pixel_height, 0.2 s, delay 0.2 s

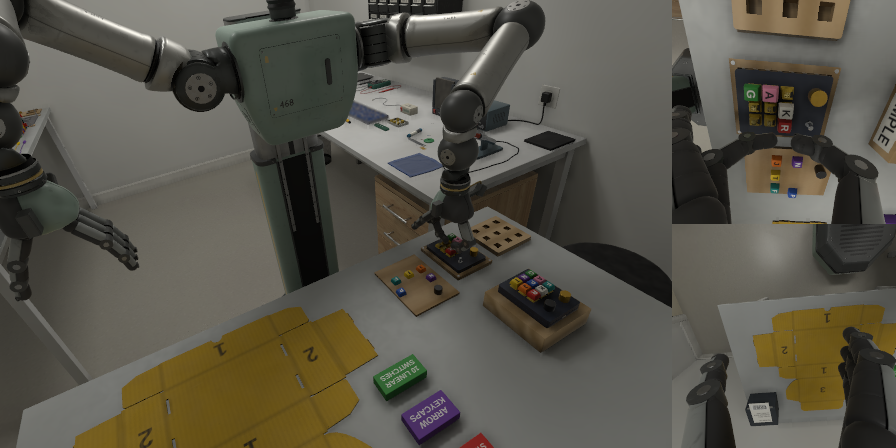R -430 340 428, 0 100 0, 89 0 46, 126, tips 0 -75 145, 23 74 147, 0 74 147, -23 74 147. L 207 555 684, 0 100 -1, 47 -1 -88, 13, tips 0 16 129, 23 -99 132, 0 -15 131, -23 -99 132. Base. Camera 603, -6 56 82, 99 10 0

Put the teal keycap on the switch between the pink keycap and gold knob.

R077271262 L420258046500500500501t500500500i500497498m500500500r500497497 B500500500
